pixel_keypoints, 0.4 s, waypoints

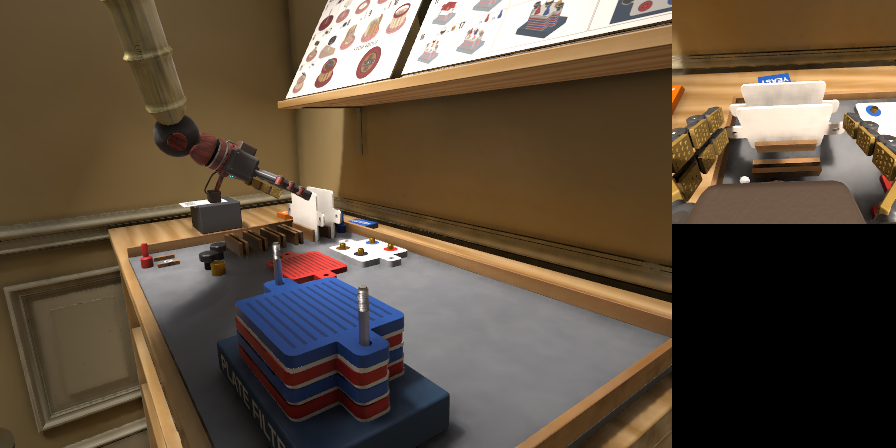R -92 -69 924, 76 36 55, 53 16 -83, 132. Camera 252, -4 -97 -23

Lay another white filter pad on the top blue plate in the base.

R423426514453453513483464515
